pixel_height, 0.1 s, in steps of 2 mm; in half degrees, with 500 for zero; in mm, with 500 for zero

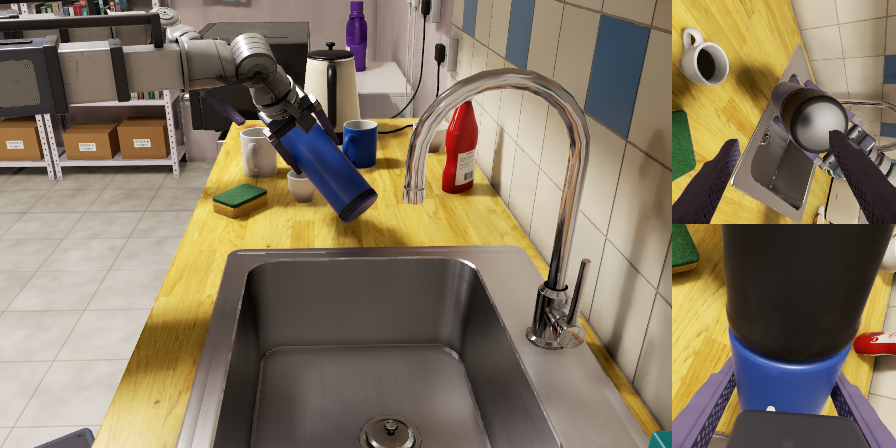R -39 353 1029, 35 77 53, 78 -55 29, 73. L -170 285 1129, 71 49 -51, 41 -87 -27, 80. Camera 1405, 0 43 90, 100 0 0

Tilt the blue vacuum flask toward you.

R307157522492495498490 L249095567496507493500
